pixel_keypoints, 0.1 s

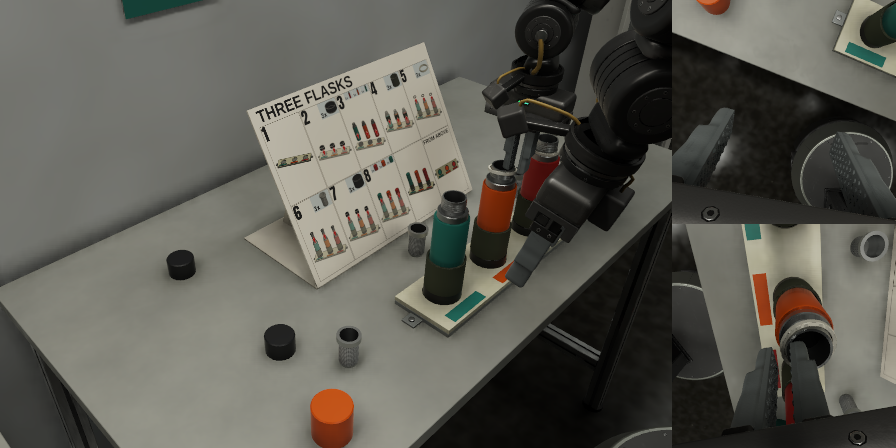R 270 -92 955, -2 80 60, -79 -38 49, 12. L 210 30 672, -21 69 69, 60 -47 65, 74. Base. Camera 687, 0 -81 -58

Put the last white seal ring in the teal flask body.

R707271511699388511680378510 L752413500 B500500500
